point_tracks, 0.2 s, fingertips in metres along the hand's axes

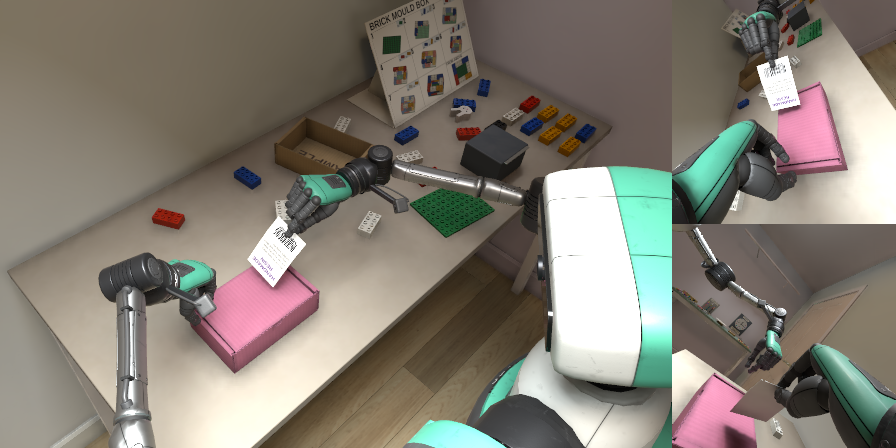R -81 14 1035, -68 72 14, -41 -21 -89, 0, tips 15 42 123, 17 51 125, 6 45 63, -10 43 55, -22 41 50. L -229 149 959, -6 71 70, -40 63 -67, 5, tips 15 -32 124, 15 -61 125, 6 -44 75, -10 -40 66, -21 -39 59. Base. Camera 945, 5 -69 -73
0: (335.0, 182.5, 1.018)
1: (293.2, 231.7, 1.044)
2: (288.0, 229.5, 1.026)
3 thumb: (0.015, 0.042, 0.123)
4 index: (0.017, 0.051, 0.125)
5 middle: (0.006, 0.045, 0.063)
6 ring: (-0.010, 0.043, 0.055)
7 little: (-0.022, 0.041, 0.050)
10: (191.1, 264.4, 0.875)
11: (195.6, 316.5, 0.950)
12: (203.8, 305.7, 0.967)
13 thumb: (0.015, -0.032, 0.124)
14 index: (0.015, -0.061, 0.125)
15 middle: (0.006, -0.044, 0.075)
16 ring: (-0.010, -0.040, 0.066)
17 little: (-0.021, -0.039, 0.059)
base: (0.000, 0.000, 0.000)

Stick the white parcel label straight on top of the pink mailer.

0: (322.9, 192.2, 1.015)
1: (281.1, 243.4, 1.028)
2: (276.0, 240.5, 1.010)
3 thumb: (0.021, 0.065, 0.112)
4 index: (0.022, 0.027, 0.111)
5 middle: (0.006, 0.044, 0.064)
7 little: (-0.022, 0.041, 0.051)
10: (191.1, 264.2, 0.874)
11: (195.5, 316.5, 0.950)
12: (203.9, 305.4, 0.967)
13 thumb: (0.015, -0.032, 0.125)
14 index: (0.015, -0.062, 0.125)
15 middle: (0.006, -0.043, 0.075)
16 ring: (-0.010, -0.041, 0.066)
